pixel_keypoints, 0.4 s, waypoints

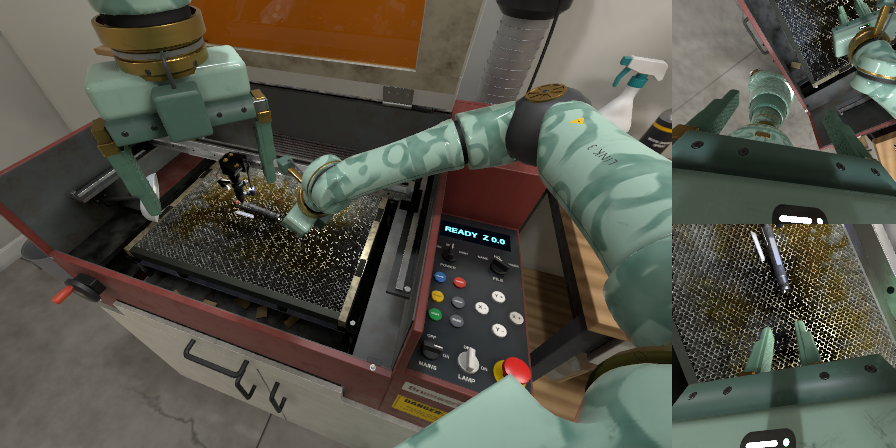R -87 -9 659, -38 25 89, 51 -75 43, 29. L -130 -42 318, 0 69 73, 90 -32 30, 110. Camera 1395, 0 -68 -73

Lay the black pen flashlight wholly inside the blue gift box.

R458439564436485545447458551 L331258502
